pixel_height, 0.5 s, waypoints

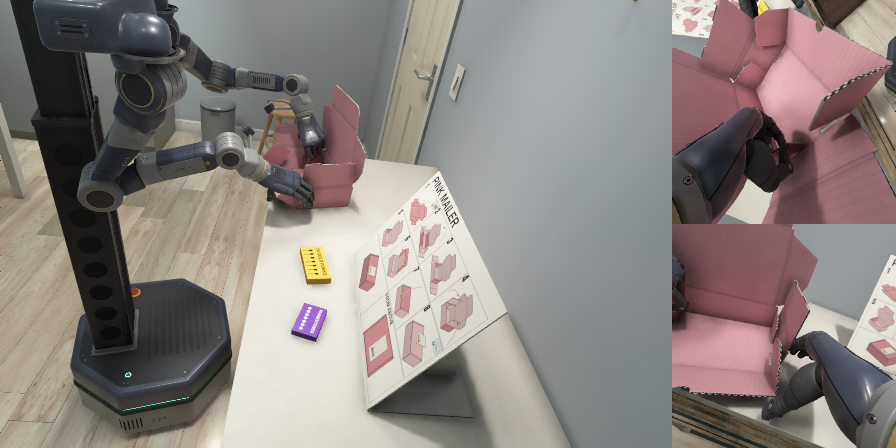R -39 610 992, 17 91 38, 98 -19 1, 96, tips 15 -9 124, 21 101 126, 4 103 126, -13 103 122, -28 102 104. L 5 622 1262, 22 95 21, -35 -12 93, 0, tips 17 -36 105, 20 -51 105, 7 -45 63, -10 -43 56, -22 -42 51. Base. Camera 660, 8 56 82, 99 -15 0

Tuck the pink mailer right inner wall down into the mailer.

R303188072491504499499t500500500i501504499m500499500r500499500l500499500 L308162024500500502500t504478487i504519487m500500500r500501500l500500500 B500500500
